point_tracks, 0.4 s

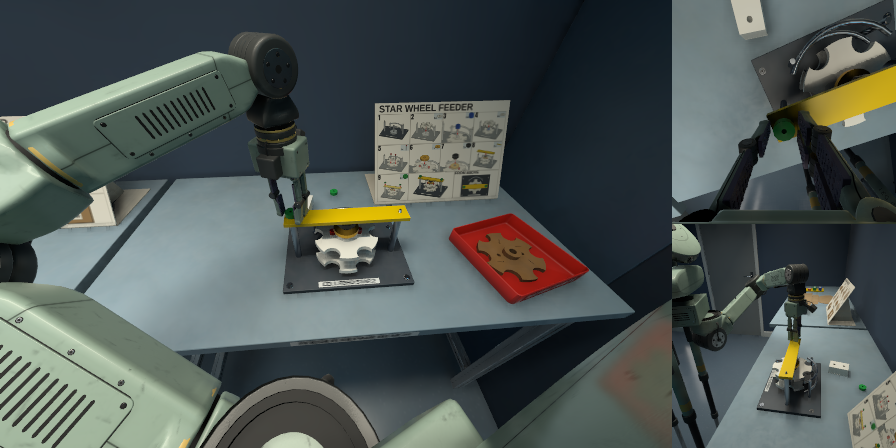R -94 -31 465, 1 73 68, 95 20 -22, 34. Base. Head -25 43. Camera 462, 0 -73 -69
0: (279.4, 153.9, 0.383)
1: (277.7, 205.9, 0.471)
2: (301.6, 210.8, 0.459)
base: (0.000, 0.000, 0.000)
head: (-0.440, 0.758)

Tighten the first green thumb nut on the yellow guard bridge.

0: (279.1, 154.0, 0.382)
1: (277.1, 213.0, 0.454)
2: (301.2, 203.6, 0.475)
